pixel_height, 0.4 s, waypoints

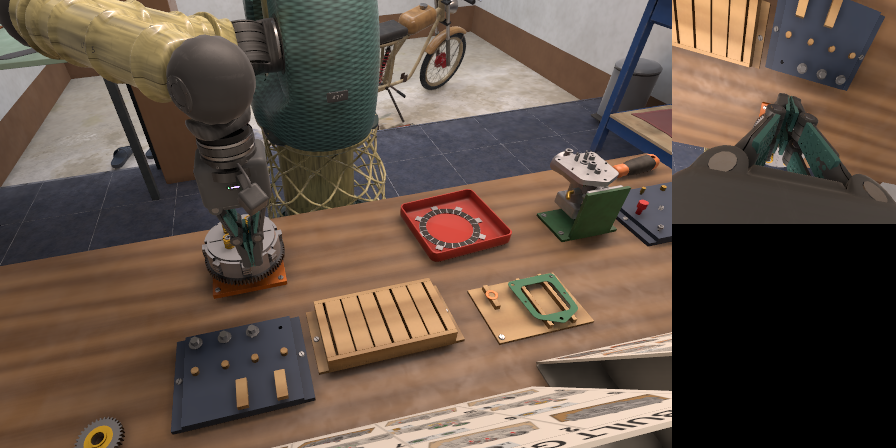R -133 396 423, 0 100 -1, -98 0 -20, 1. Base. Camera 529, -3 65 76, 100 4 0

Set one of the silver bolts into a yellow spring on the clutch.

R225205143502490500499 B500500500
